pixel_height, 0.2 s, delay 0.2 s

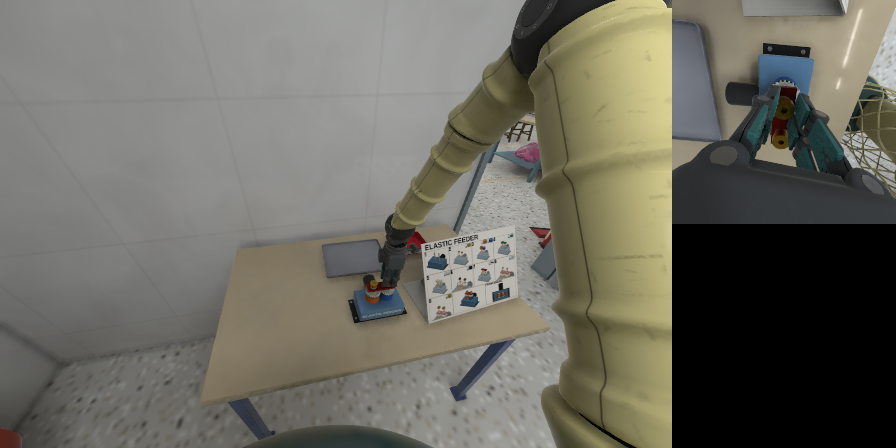R 188 622 529, 0 100 0, -2 0 -100, 22. Camera 785, 0 59 81, 100 0 0

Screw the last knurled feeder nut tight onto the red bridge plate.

R388278162500503500512
